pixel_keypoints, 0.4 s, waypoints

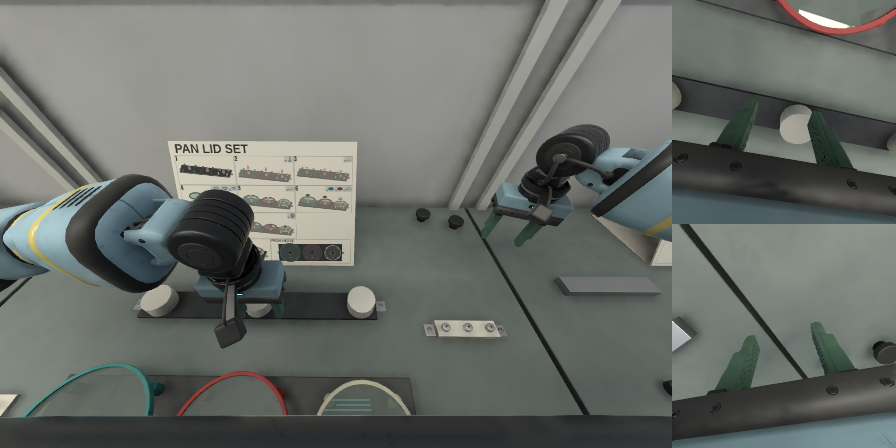R 379 28 510, -1 70 71, -94 -25 24, 58. L -135 153 400, 0 70 72, -100 0 0, 57. Base. Head 0 46. Camera 494, 0 -70 -72

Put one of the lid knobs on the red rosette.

R642427760637490713609472731 L403572501 B500500500
